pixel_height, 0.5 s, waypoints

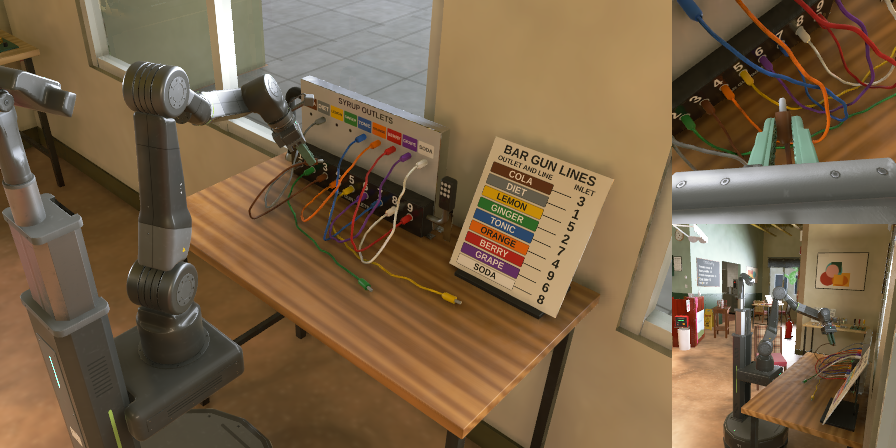R -72 848 1573, 49 86 11, 21 0 -98, 16. Base. Camera 1061, 0 56 83, 100 0 0

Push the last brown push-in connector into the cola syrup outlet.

R288122229500439500484
